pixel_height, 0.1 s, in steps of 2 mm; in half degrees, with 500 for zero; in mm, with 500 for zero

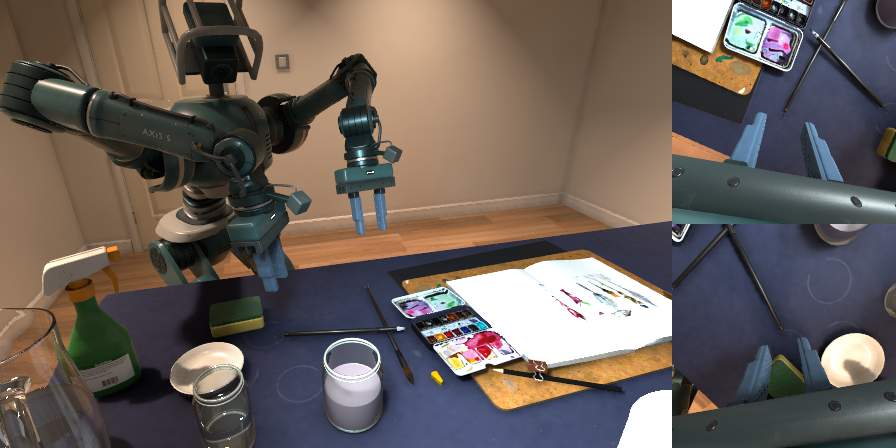R -111 326 548, 15 99 -1, -25 3 -97, 30. L 59 316 716, 11 94 -31, -89 -5 -45, 39. Camera 1207, -2 40 92, 100 4 0

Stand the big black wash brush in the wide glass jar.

R295295419498490494500 L370252422491514495492
